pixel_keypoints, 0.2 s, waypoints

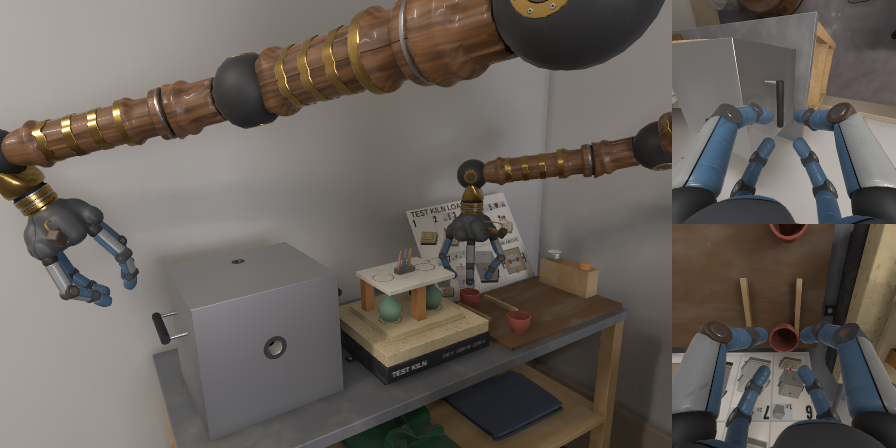R 380 140 1296, 5 97 25, -96 -2 29, 70, tips 0 -45 179, 44 0 179, 0 45 179, -44 0 178. L -407 112 838, 45 78 44, -18 56 -81, 47, tips 0 34 179, 34 0 178, 0 -34 178, -34 0 178. Base. Camera 600, -5 -97 -26

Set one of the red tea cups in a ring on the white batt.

R633517503647579504617577502t500500500i500500500m500500500r500500500 L233515500267610497290571502i500500500m500500500r500500500 B500500500
